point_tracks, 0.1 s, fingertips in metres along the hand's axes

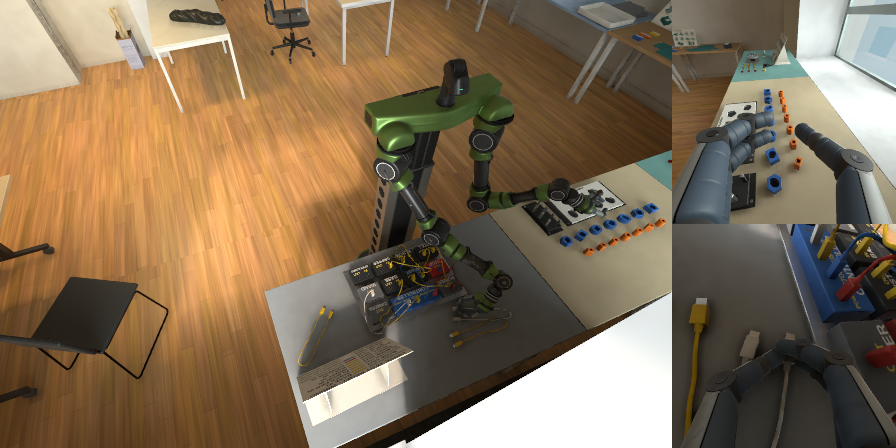R 561 389 1571, -73 38 56, -23 -92 32, 0, tips 0 -7 142, 12 0 141, -12 17 147. L 1161 -79 1502, 92 3 39, 19 84 -51, 23, tips 0 21 145, 12 -20 146, -12 -20 146. Base. Camera 1520, -1 -60 -80
0: (483.6, 301.5, 1.503)
1: (458.7, 310.3, 1.568)
2: (457.2, 305.9, 1.574)
3 thumb: (0.000, -0.007, 0.142)
4 index: (0.012, 0.000, 0.141)
5 middle: (-0.012, 0.017, 0.147)
10: (583.2, 203.5, 1.455)
11: (603.7, 209.0, 1.491)
12: (598.0, 200.9, 1.513)
13 thumb: (0.000, 0.021, 0.145)
14 index: (0.012, -0.020, 0.146)
15 middle: (-0.012, -0.020, 0.146)
base: (0.000, 0.000, 0.000)

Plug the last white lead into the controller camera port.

0: (489.2, 296.7, 1.463)
1: (464.0, 306.2, 1.530)
2: (462.3, 301.8, 1.537)
3 thumb: (0.000, -0.003, 0.141)
4 index: (0.012, 0.005, 0.143)
5 middle: (-0.012, 0.001, 0.141)
10: (583.1, 203.5, 1.455)
11: (603.7, 208.9, 1.491)
12: (597.9, 200.9, 1.513)
